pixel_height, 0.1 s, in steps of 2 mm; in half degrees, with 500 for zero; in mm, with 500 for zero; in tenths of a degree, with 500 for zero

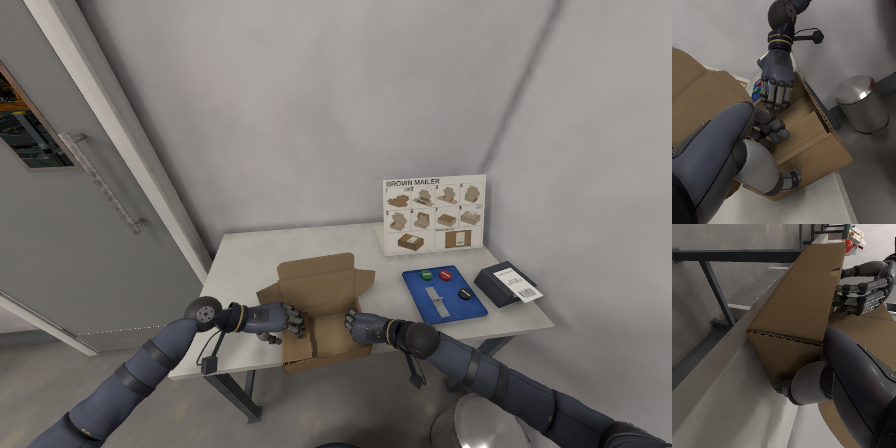R 73 653 333, -8 67 74, -99 6 -16, 5, tips 12 39 124, 20 58 124, 4 60 124, -13 59 121, -28 61 109. L -127 611 268, 31 95 6, -93 31 -19, 44, tips 14 -17 124, 21 -76 126, 4 -77 125, -12 -77 122, -27 -79 109. Base. Camera 1456, 0 64 77, 100 0 0

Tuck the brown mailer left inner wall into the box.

R359321398500500499495t505515495i500492497m500499500r500500500l500499500 L287341411497500515501t500500500i500500500m500500500r500500500l500500500 B500500500
